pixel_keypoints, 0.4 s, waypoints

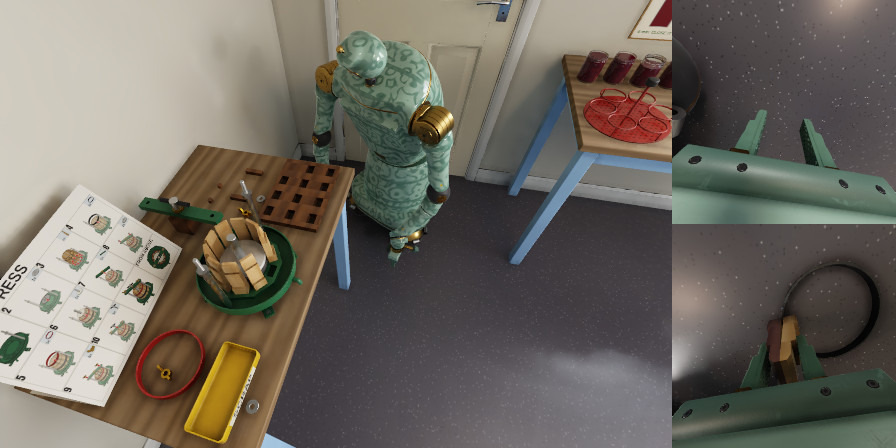R -34 -72 1979, 5 60 80, -69 -56 46, 33. L 295 183 1721, 5 59 81, -44 74 -51, 45. Base. Camera 1628, -6 -60 -80

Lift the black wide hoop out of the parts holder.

R492460499494481503492478495 B500500500
